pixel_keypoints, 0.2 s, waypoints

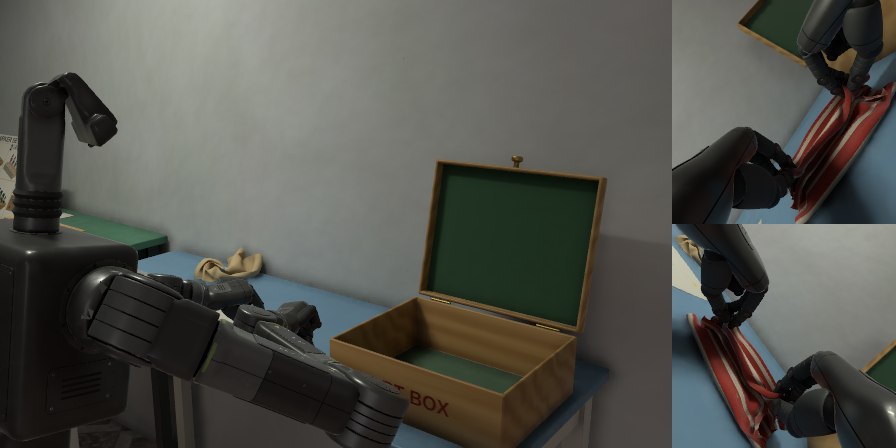R -62 233 1390, 39 66 64, 18 -74 65, 0, tips 20 47 122, 25 58 126, 6 46 121, -10 43 56, -22 42 51. L -171 208 1499, 39 66 64, -80 59 -13, 0, tips 19 -53 121, 25 -61 127, 5 -41 118, -10 -43 56, -22 -42 51. Base. Camera 615, -1 -97 -25

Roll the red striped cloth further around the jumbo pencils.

R439625498466682499468670499t501531480i495477490m499491494r499499500l500500500 L390597498414649499422641499t502472481i493529487m500503498r500500500l500501500 B500500500
